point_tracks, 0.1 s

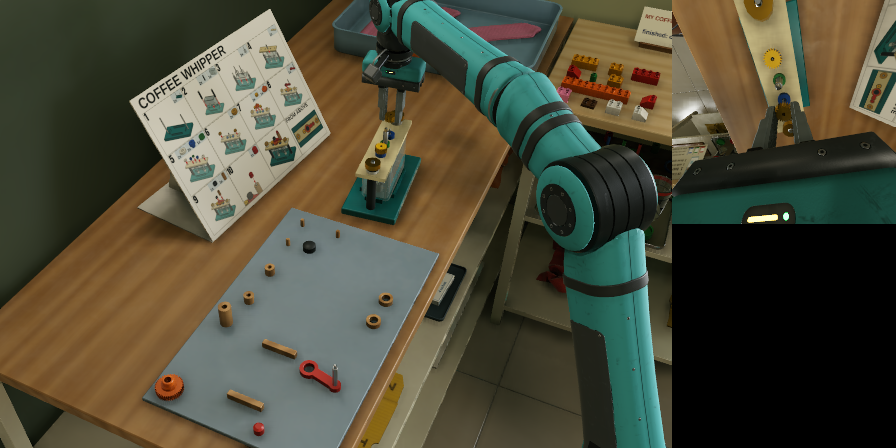R 107 -215 1473, -1 75 67, -95 -22 23, 20. Camera 980, 1 -75 -67
0: (393.5, 58.6, 1.393)
1: (399.7, 115.1, 1.468)
2: (380.1, 111.4, 1.478)

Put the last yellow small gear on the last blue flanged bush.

0: (393.4, 61.6, 1.398)
1: (394.7, 116.9, 1.476)
2: (384.9, 115.0, 1.480)
